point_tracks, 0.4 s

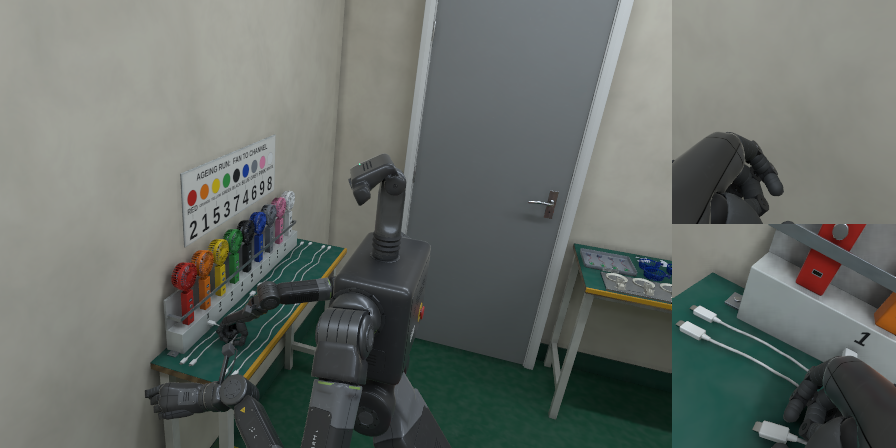R -350 402 1636, -15 97 17, -94 -20 29, 9, tips 17 29 107, 18 64 108, 7 43 74, -10 40 66, -21 39 59. L -411 415 1178, -57 38 73, 82 21 54, 12, tips 17 -28 107, 17 -66 108, 7 -44 74, -10 -40 66, -22 -40 59. Base. Camera 1023, 7 -92 -38
0: (234.1, 309.7, 1.616)
1: (233.7, 344.8, 1.632)
2: (226.1, 342.5, 1.640)
3: (0.017, 0.029, 0.107)
4: (0.018, 0.064, 0.108)
5: (0.007, 0.043, 0.074)
6: (-0.010, 0.040, 0.066)
7: (-0.021, 0.039, 0.059)
10: (181.0, 389.4, 1.091)
11: (170.2, 396.2, 1.187)
12: (156.8, 396.0, 1.170)
13: (0.017, -0.028, 0.107)
14: (0.017, -0.066, 0.108)
15: (0.007, -0.044, 0.074)
16: (-0.010, -0.040, 0.066)
17: (-0.022, -0.040, 0.059)
base: (0.000, 0.000, 0.000)

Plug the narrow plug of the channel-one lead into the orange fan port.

0: (233.9, 311.3, 1.616)
1: (233.3, 346.4, 1.633)
2: (225.9, 344.1, 1.641)
3: (0.017, 0.031, 0.107)
4: (0.018, 0.062, 0.108)
5: (0.007, 0.043, 0.073)
7: (-0.021, 0.039, 0.060)
10: (181.0, 389.4, 1.091)
11: (170.3, 396.2, 1.187)
12: (156.9, 395.9, 1.170)
17: (-0.021, -0.039, 0.058)
